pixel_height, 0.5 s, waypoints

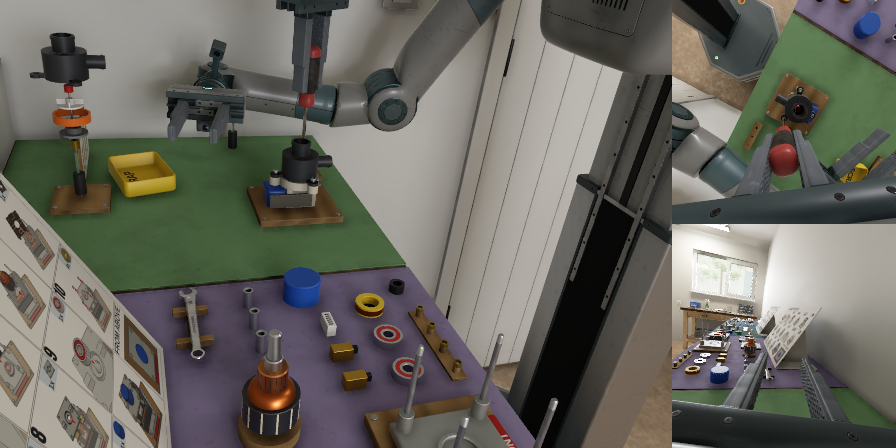R -185 332 852, 5 0 -100, -100 0 -5, 50. L -21 272 975, 0 100 0, -58 0 -82, 29. Base. Camera 484, 5 48 88, 100 -10 0

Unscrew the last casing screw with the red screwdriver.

R192132152500501500500 L305086205500347500473 B500500500
